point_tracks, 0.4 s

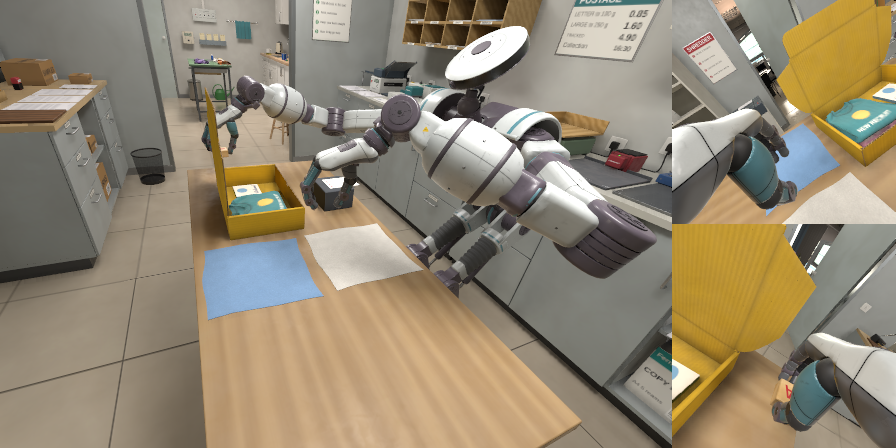R -442 -289 1227, -12 87 48, -90 12 -42, 35, tips 21 31 153, 30 86 154, 6 87 154. L -24 -59 767, -23 82 53, 94 5 33, 43, tips 21 -26 153, 30 -90 155, 5 -90 155. Base. Camera 525, 7 -85 -52
0: (219.7, 117.1, 1.169)
1: (228.8, 148.7, 1.239)
2: (214.1, 149.0, 1.216)
3: (0.021, 0.031, 0.153)
4: (0.030, 0.086, 0.154)
5: (0.006, 0.087, 0.154)
10: (336.4, 152.4, 0.704)
11: (337.2, 199.5, 0.778)
12: (312.4, 197.6, 0.756)
13: (0.021, -0.026, 0.153)
14: (0.030, -0.090, 0.155)
15: (0.005, -0.090, 0.155)
base: (0.000, 0.000, 0.000)

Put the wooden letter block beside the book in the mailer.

0: (231.9, 112.6, 1.174)
1: (238.8, 144.1, 1.243)
2: (228.8, 144.9, 1.220)
3: (0.024, 0.052, 0.147)
4: (0.030, 0.072, 0.151)
5: (0.006, 0.081, 0.152)
10: (336.1, 152.7, 0.704)
11: (337.0, 199.8, 0.777)
12: (312.2, 197.9, 0.756)
15: (0.006, -0.089, 0.155)
